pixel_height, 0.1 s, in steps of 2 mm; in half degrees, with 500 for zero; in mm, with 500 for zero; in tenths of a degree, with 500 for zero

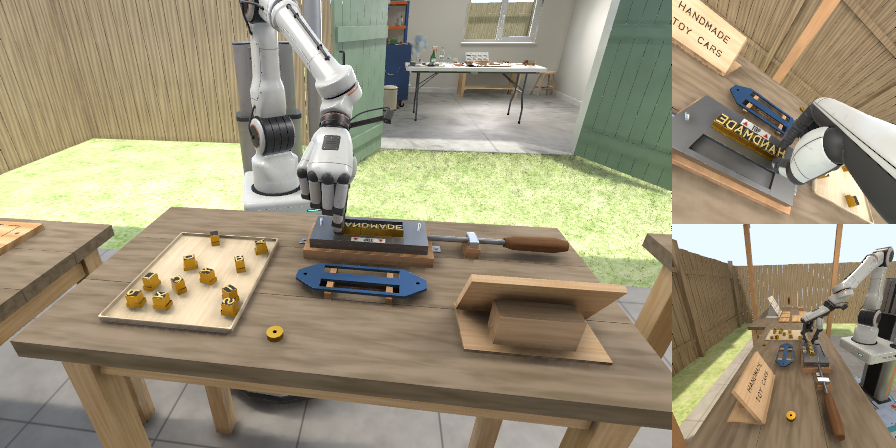R 4 375 709, -1 100 -6, -16 -6 -99, 5, tips 21 47 176, 22 84 178, 9 64 89, -14 60 80, -31 59 72. Base. Camera 1294, 0 47 88, 100 1 0

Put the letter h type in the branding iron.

R337221459500500500495t501503499i501497499m500500500r500500500l501500500 B500500500
